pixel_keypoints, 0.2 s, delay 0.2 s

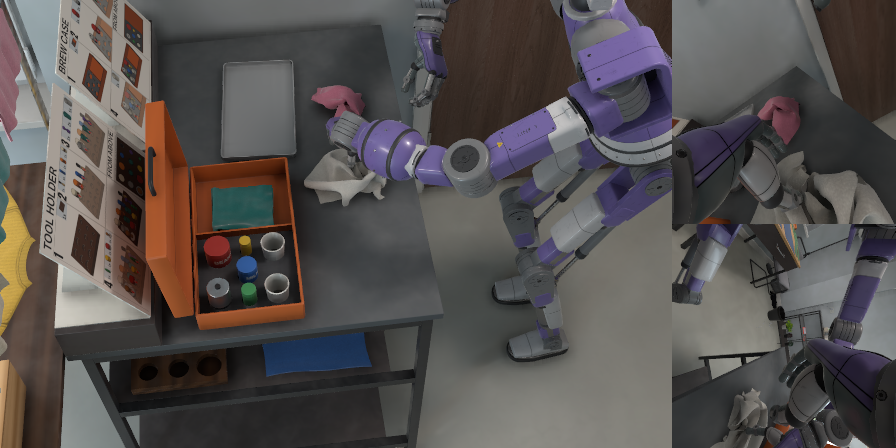R 173 -291 2108, -53 73 43, 53 68 -50, 35, tips 15 22 124, 21 72 125, 4 72 125, -13 72 122. L 26 -170 2198, 1 57 82, 21 80 -56, 58, tips 15 -11 124, 21 -84 125, 4 -83 125, -13 -84 121. Base. Camera 2507, -2 -58 -81

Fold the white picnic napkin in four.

R606242500568294501584318499t500500500i500500500m500500500r500500500 L510350509514416509508383507t500500500i499500501m500500500r500500500 B500500500
